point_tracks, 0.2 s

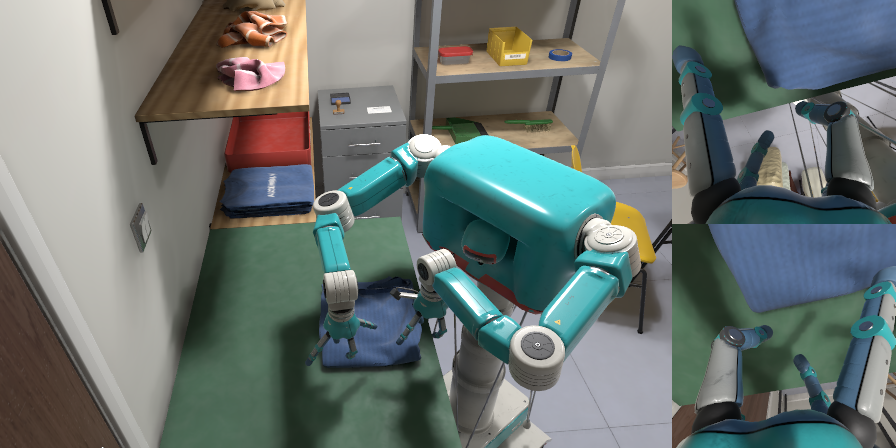R 16 303 1241, 3 77 63, 54 52 -66, 38, tips 0 -26 123, 96 0 109, 0 26 123, -96 0 108. L 233 260 1274, 3 76 64, -56 -52 65, 38, tips 0 26 123, 94 0 111, 0 -26 123, -97 0 108. Base. Camera 1112, -4 -79 -61
0: (340.4, 313.7, 1.165)
1: (335.2, 337.9, 1.260)
2: (348.1, 353.8, 1.222)
3: (0.000, -0.026, 0.123)
4: (0.096, 0.000, 0.109)
5: (0.000, 0.026, 0.123)
6: (-0.096, 0.000, 0.108)
10: (431.5, 293.8, 1.197)
11: (419.5, 318.3, 1.293)
12: (435.0, 333.4, 1.255)
13: (0.000, 0.026, 0.123)
14: (0.094, 0.000, 0.111)
15: (0.000, -0.026, 0.123)
16: (-0.097, 0.000, 0.108)
base: (0.000, 0.000, 0.000)

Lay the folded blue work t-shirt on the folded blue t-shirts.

0: (336.8, 316.2, 1.181)
1: (332.8, 337.8, 1.280)
2: (342.7, 355.4, 1.240)
4: (0.095, 0.000, 0.109)
6: (-0.096, 0.000, 0.109)
10: (425.2, 302.7, 1.199)
11: (414.3, 324.7, 1.299)
12: (427.0, 341.7, 1.259)
14: (0.096, 0.000, 0.108)
